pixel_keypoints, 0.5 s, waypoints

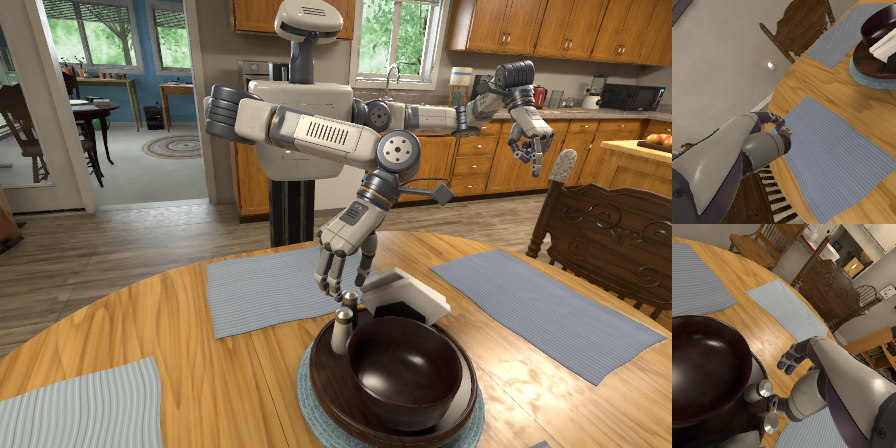R 19 100 549, -5 90 43, -77 24 -59, 37, tips 15 21 124, 24 73 125, 7 73 125, -10 40 66, -22 39 59. L 450 -144 830, -5 90 43, -31 -43 85, 0, tips 35 -82 95, 29 -112 120, 5 -40 68, -10 -36 68, -23 -37 67. Base. Camera 512, 5 -90 -43

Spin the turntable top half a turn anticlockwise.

R506487507515576509487595504t500500500i500500500m500499500r500499500l500500500 L693346505t498504500i500501500m500500497r500499491l501499488 B500500500
